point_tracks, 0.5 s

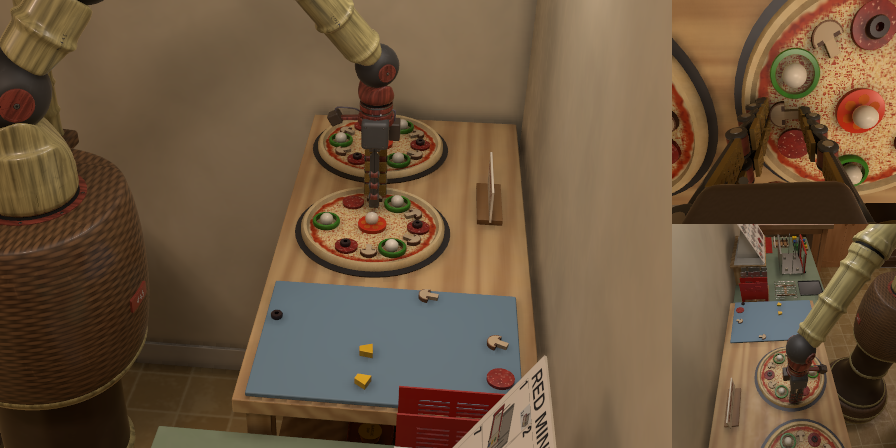R 78 -64 1900, 1 83 56, -9 56 -83, 35. Base. Camera 1042, 0 -83 -56
0: (374.7, 139.0, 1.833)
1: (374.4, 184.1, 1.922)
2: (373.0, 198.4, 1.877)
base: (0.000, 0.000, 0.000)

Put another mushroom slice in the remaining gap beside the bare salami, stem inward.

0: (375.4, 128.8, 1.817)
1: (375.2, 174.0, 1.909)
2: (373.6, 189.7, 1.860)
